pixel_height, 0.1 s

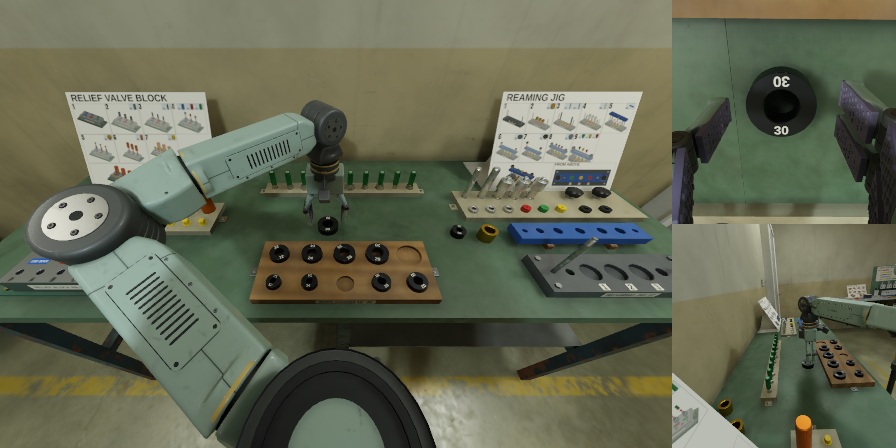R -25 420 433, 0 100 -1, -100 0 0, 76. Base. Head 0 46. Camera 475, 0 72 69, 100 0 0

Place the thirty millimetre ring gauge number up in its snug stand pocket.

R327214053501500500500 B500500500
